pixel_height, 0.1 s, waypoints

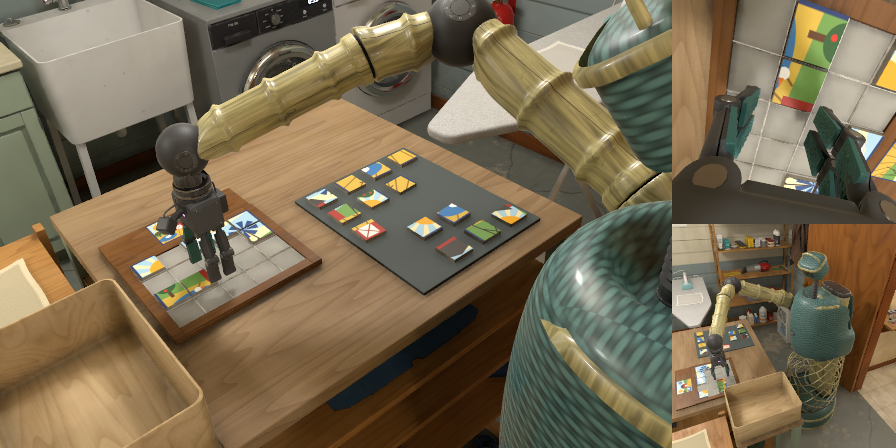R -289 735 909, 0 100 0, -61 0 79, 62. Base. Camera 794, -5 59 80, 100 8 0

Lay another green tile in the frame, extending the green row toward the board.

R248245065500501500500 B500500500
